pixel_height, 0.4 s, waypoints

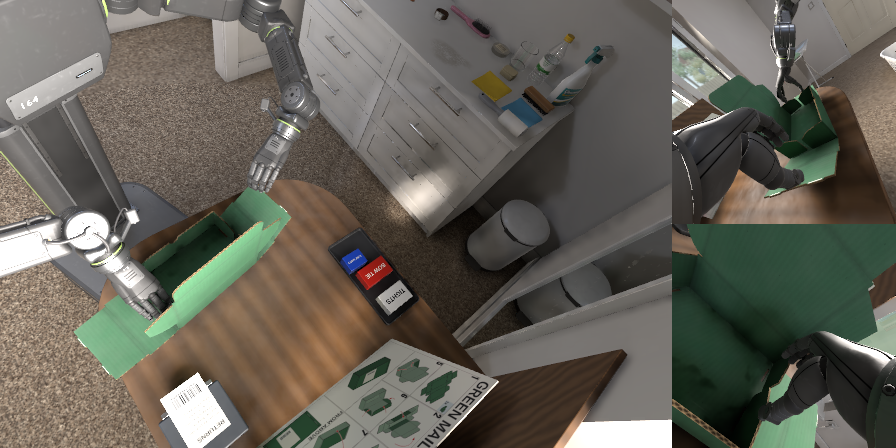R -204 810 247, 4 100 -3, 79 -5 -61, 69, tips 13 -1 104, 18 80 105, 3 81 105, -11 81 102, -23 80 90. L -19 750 522, -13 96 -26, 41 29 86, 42, tips 13 -12 104, 17 -67 105, 4 -66 105, -11 -67 103, -23 -69 92. Base. Camera 888, 19 86 48, 98 -22 0

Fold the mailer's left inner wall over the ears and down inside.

R152294067500500500509t503493499i500500500m500504501r500500500l500502499 L278177092488530506501t500500500i500500500m500500500r500500500l500500500 B500500500
